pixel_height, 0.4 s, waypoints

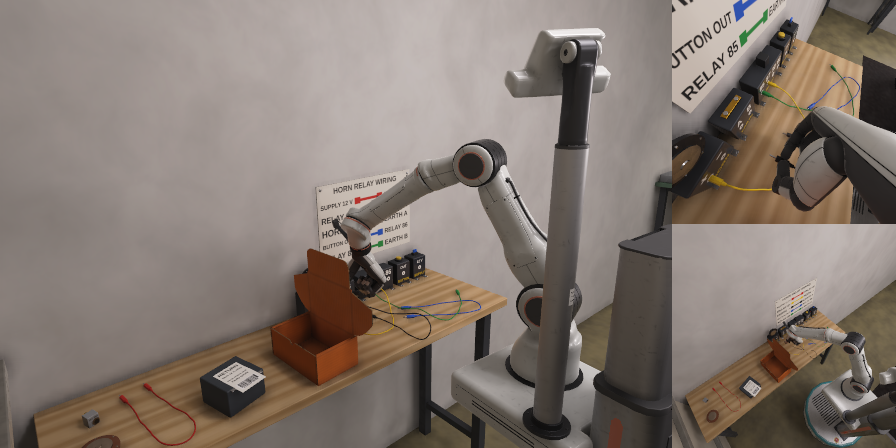R 14 663 1384, -47 88 -1, 75 41 52, 0, tips 25 53 154, 26 78 156, 9 64 88, -14 62 79, -32 59 72. Base. Camera 761, -1 28 96, 100 5 0

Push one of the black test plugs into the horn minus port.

R334312040493497501500t505528482i505474482m500500500r500500500l501500500 B500500500
